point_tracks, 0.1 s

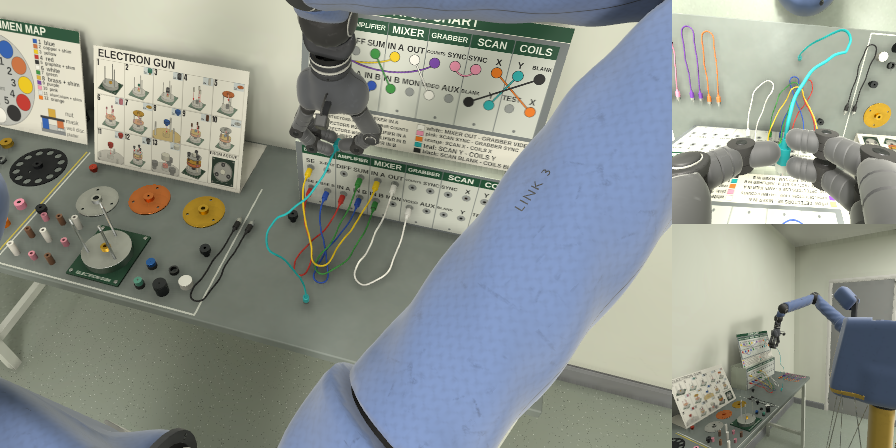R 1 -133 937, 5 53 85, -96 -20 18, 5, tips 0 -15 159, 15 11 160, -15 13 161. Base. Camera 1843, 0 -66 -75
0: (332.1, 95.4, 0.835)
1: (342.5, 147.5, 0.935)
2: (328.8, 144.9, 0.939)
3: (0.000, -0.015, 0.159)
4: (0.015, 0.011, 0.160)
5: (-0.015, 0.013, 0.161)
base: (0.000, 0.000, 0.000)

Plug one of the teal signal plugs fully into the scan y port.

0: (354.8, 113.2, 0.869)
1: (361.3, 161.1, 0.969)
2: (350.5, 159.1, 0.972)
3: (0.000, -0.010, 0.156)
4: (0.015, 0.009, 0.159)
5: (-0.015, 0.007, 0.158)
